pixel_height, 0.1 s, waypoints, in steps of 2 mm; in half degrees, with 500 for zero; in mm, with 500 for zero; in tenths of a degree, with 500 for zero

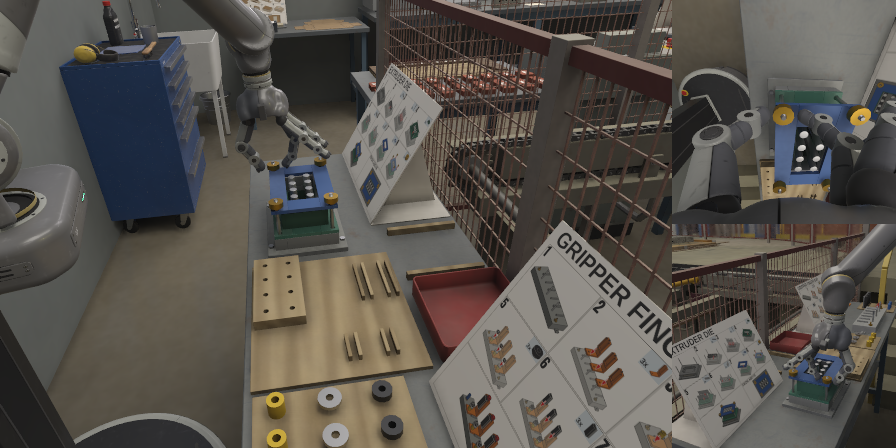R -165 436 997, 6 100 1, 99 -6 14, 38, tips 0 -32 176, 30 125 157, 0 29 178, -30 124 158. Base. Camera 1427, -2 53 85, 100 4 0

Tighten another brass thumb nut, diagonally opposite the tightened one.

R271151507500499500501t500500500i500500500m500499500r500501499 B500500500
